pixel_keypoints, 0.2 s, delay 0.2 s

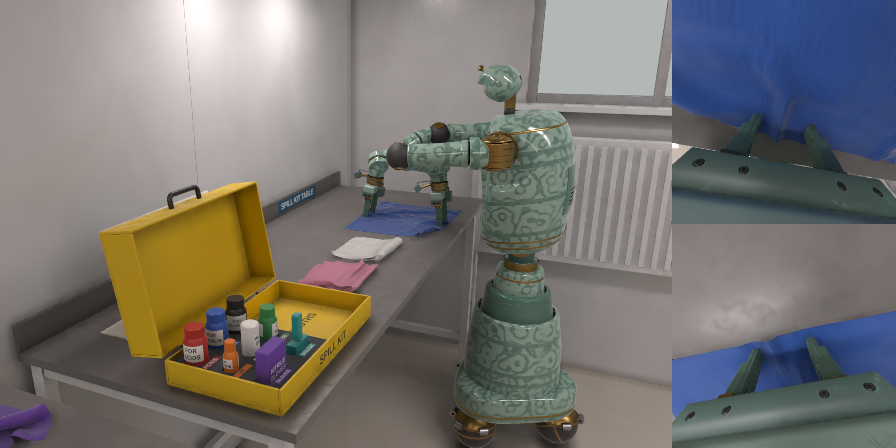R 136 -50 2366, -14 92 35, 43 -26 86, 61. L 410 -14 2245, 12 96 24, 42 -27 87, 60. Base. Camera 667, -1 -96 -30

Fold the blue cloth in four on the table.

R536440501528484503535478499 L601449501606490498601497503 B500500500
